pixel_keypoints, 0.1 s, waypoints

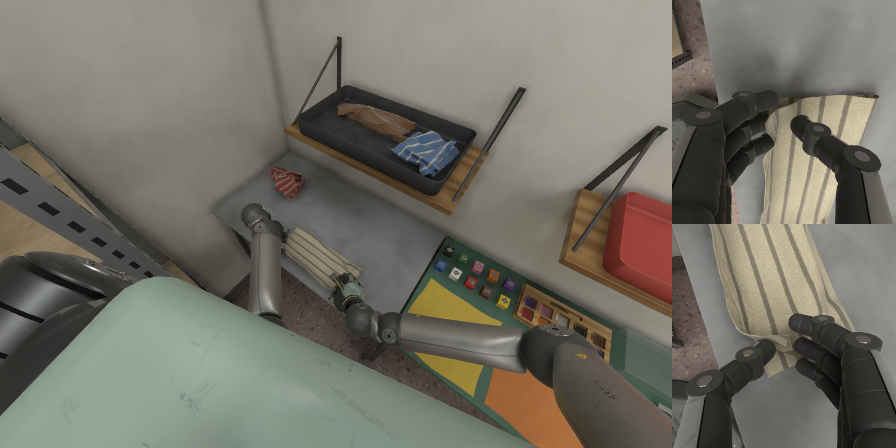R 19 207 818, -18 -10 98, 79 -61 8, 15, tips 0 -17 145, 23 13 146, 0 17 147, -23 17 146. L -208 74 922, 13 42 90, 62 -74 26, 16, tips 0 15 144, 23 -14 146, 0 -19 147, -23 -15 146. Base. Head 23 54. Camera 829, 0 -58 -81

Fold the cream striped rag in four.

R512615494496601494511584496t500486500i500515501m500512500r500511500 L432510495449519499438538492t500515501i500487501m500491500r500489500 B500500500 E499500
